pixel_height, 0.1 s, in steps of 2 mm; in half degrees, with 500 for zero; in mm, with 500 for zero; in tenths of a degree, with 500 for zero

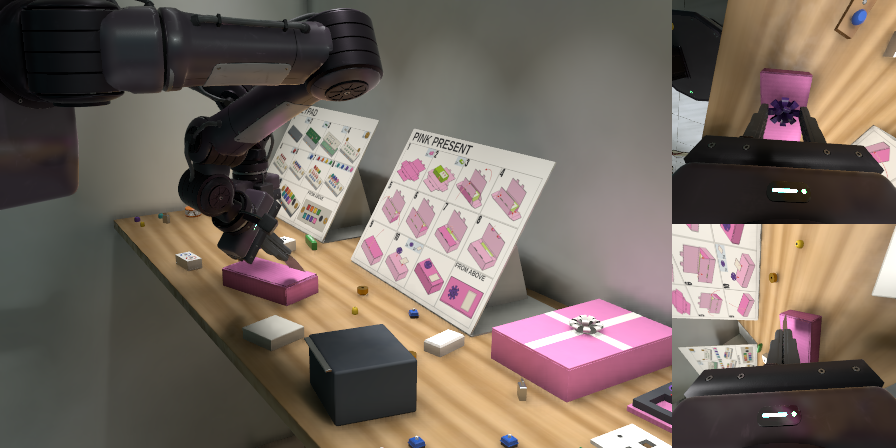R -100 385 1186, 48 67 57, -43 74 -51, 0. L -162 397 1297, 0 100 0, 65 0 76, 44. Base. Camera 1265, 0 27 96, 100 2 0

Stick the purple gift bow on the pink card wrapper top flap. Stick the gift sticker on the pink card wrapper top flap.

R281251440500500500505 L253250424500500500496 B500500500
